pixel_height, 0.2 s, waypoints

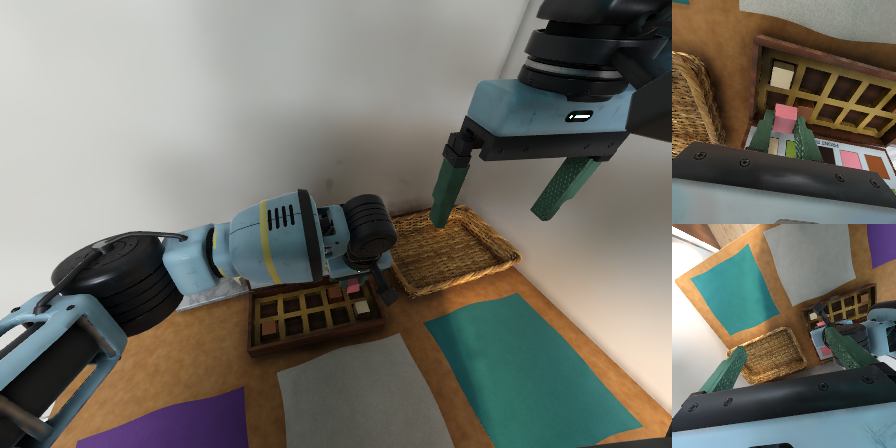R 170 168 202, 0 100 0, -100 0 -10, 110. L 34 447 300, -6 98 20, -97 -1 -23, 28. Base. Head -6 43. Camera 526, 0 68 73, 100 0 0

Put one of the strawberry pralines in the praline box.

R492210358 L355282062500500500499 B500500500 E499500
